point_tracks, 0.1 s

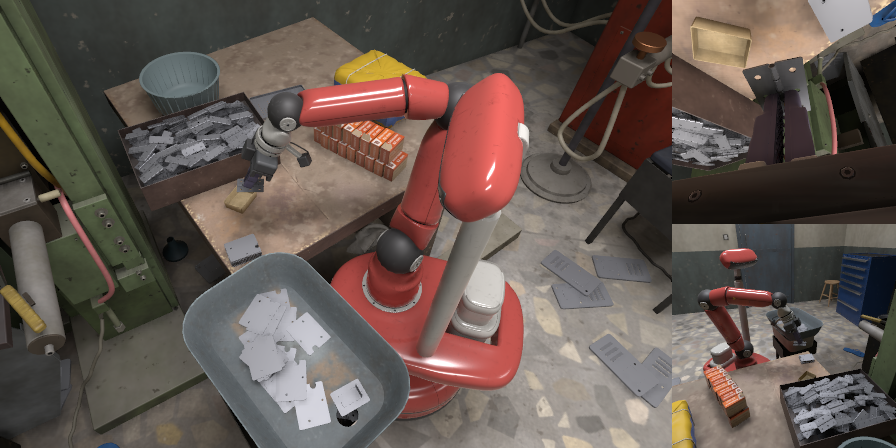R -203 -100 1055, -47 55 69, 8 80 -59, 4. Camera 946, 2 -62 -79
0: (267.0, 145.6, 0.972)
1: (248.4, 176.3, 1.062)
2: (248.1, 183.9, 1.048)

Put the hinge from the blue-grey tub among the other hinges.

0: (259.1, 132.2, 1.005)
1: (241.6, 162.7, 1.095)
2: (240.8, 168.7, 1.083)
